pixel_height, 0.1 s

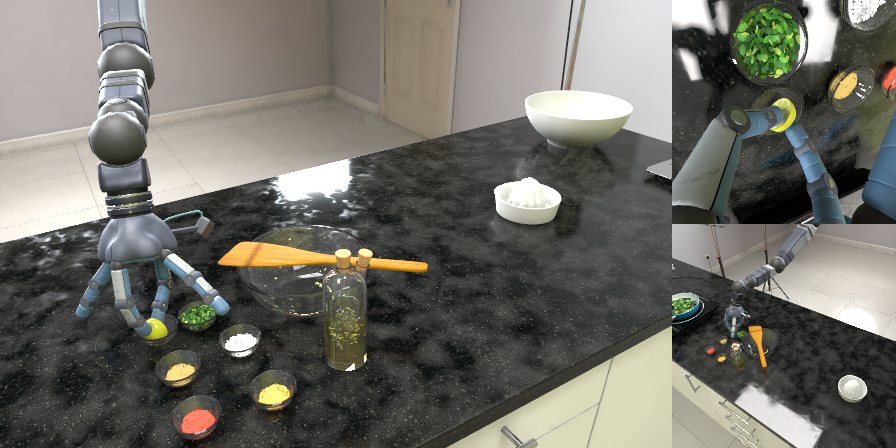R -273 473 594, 10 93 -36, -30 -32 -90, 9, tips 0 -12 147, 115 0 128, 0 13 148, -116 0 128. Base. Camera 512, -2 48 88, 100 3 0

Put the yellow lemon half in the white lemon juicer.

R149313051500500500491t500502499i500500500m500496498r500500499
